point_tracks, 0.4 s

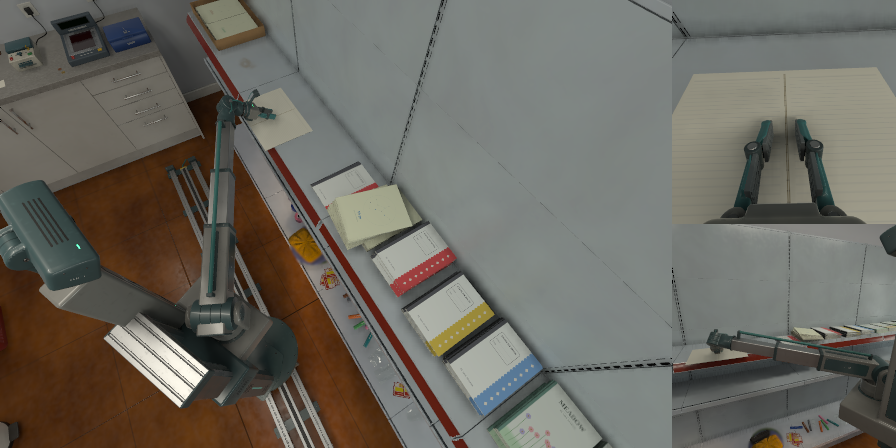R -320 -541 1513, 70 -10 70, 51 76 -40, 28. Base. Camera 1115, 1 -46 -89
0: (247.9, 109.2, 1.428)
1: (267.8, 110.1, 1.523)
2: (272.0, 116.1, 1.503)
base: (0.000, 0.000, 0.000)

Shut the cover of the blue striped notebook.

0: (233.4, 104.7, 1.430)
1: (255.6, 105.7, 1.517)
2: (259.7, 108.3, 1.486)
